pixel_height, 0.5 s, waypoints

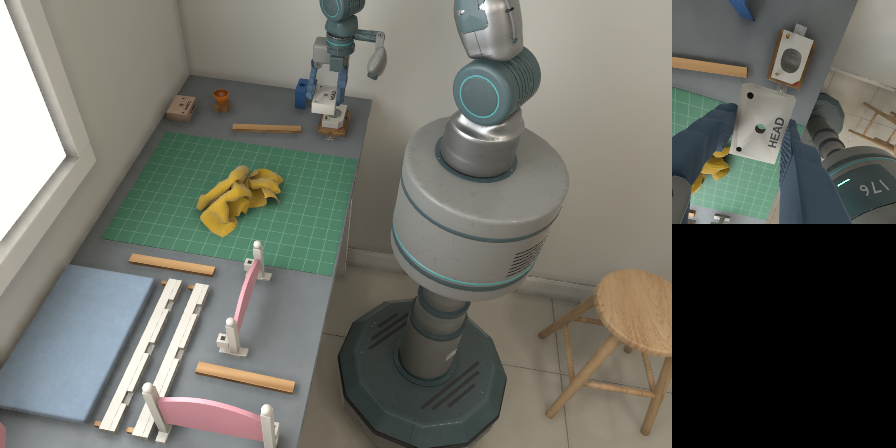R 39 805 1169, 0 100 -1, 99 0 -15, 55. Base. Camera 958, 3 73 68, 100 -5 0

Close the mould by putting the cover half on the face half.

R345099091501502500490 B500500500
